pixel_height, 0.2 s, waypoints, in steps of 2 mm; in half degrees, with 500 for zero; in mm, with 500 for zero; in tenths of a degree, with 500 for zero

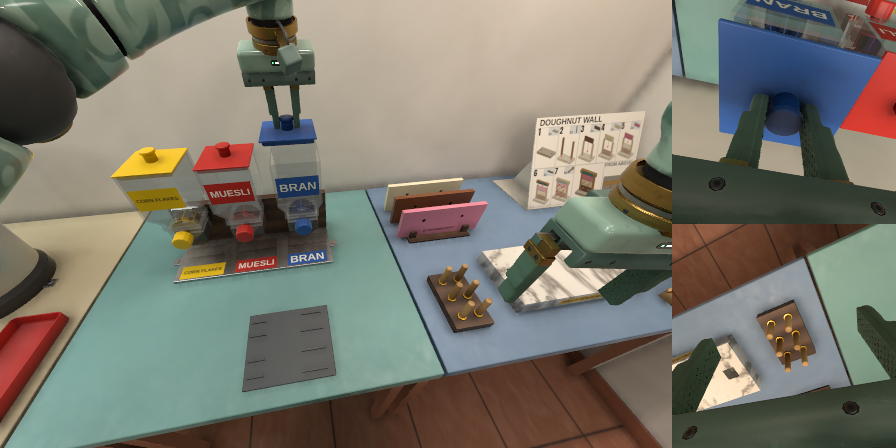R 264 246 149, 0 100 0, -100 0 3, 110. L -94 163 465, -4 97 22, -99 0 -16, 27. Base. Camera 1308, 0 68 73, 100 0 0

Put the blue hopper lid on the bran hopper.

R561290531500500500500 L290128562502500500494 B500500500
